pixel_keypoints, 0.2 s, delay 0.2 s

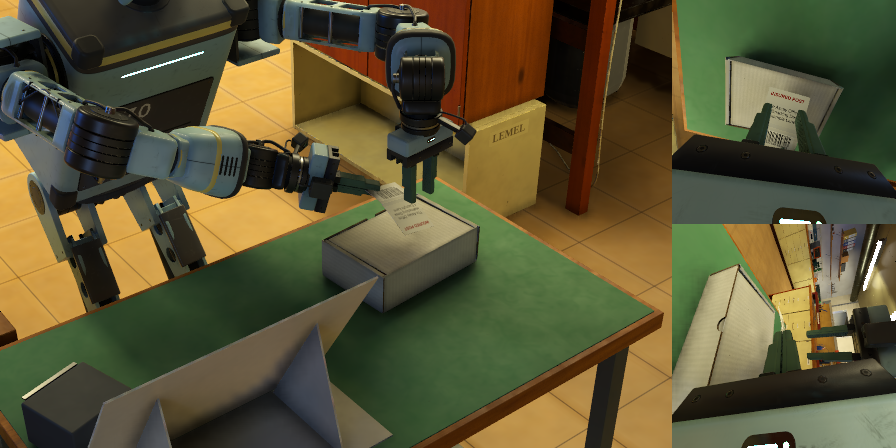R 64 -63 1947, 97 17 18, 24 -82 -52, 0. L 141 -57 1885, 2 84 54, -74 38 -56, 34. Base. Camera 1145, 0 -84 -54

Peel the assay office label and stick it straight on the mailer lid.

R469439505534463504536452506 L582378508 B500500500
